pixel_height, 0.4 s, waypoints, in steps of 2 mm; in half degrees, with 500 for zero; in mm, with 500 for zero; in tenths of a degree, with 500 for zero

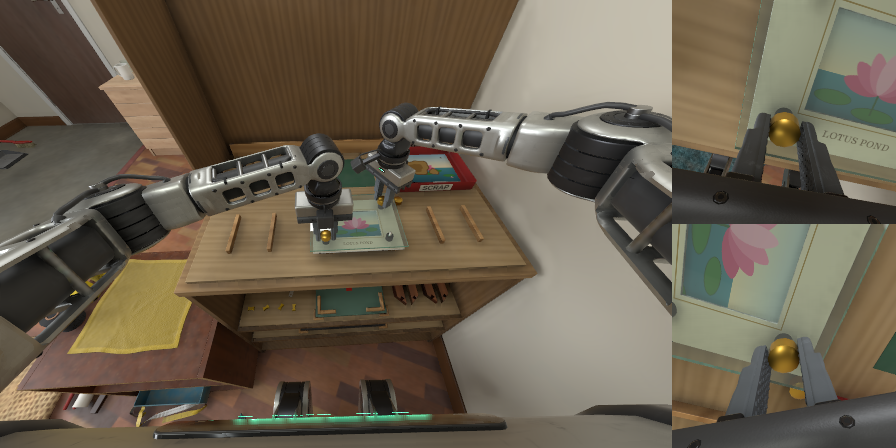R 125 425 432, 0 100 0, -57 0 82, 25. L -24 424 313, 0 100 0, 100 0 9, 25. Base. Camera 1274, 0 78 63, 100 0 0

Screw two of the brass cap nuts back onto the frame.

R382198425500612500494 L325233425500612499494 B500500500
